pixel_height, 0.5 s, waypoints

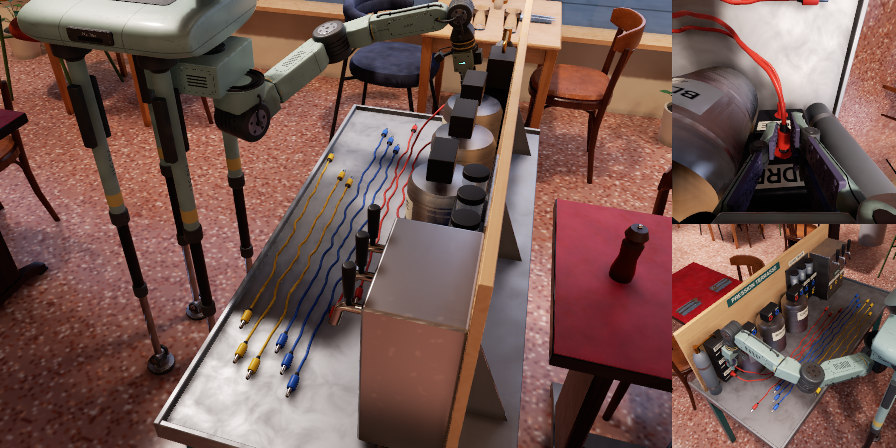R 384 749 1565, 22 97 -1, 31 -6 95, 15. Base. Camera 922, 0 62 79, 100 0 0

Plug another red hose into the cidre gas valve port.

R475096172498501497485 B500500500
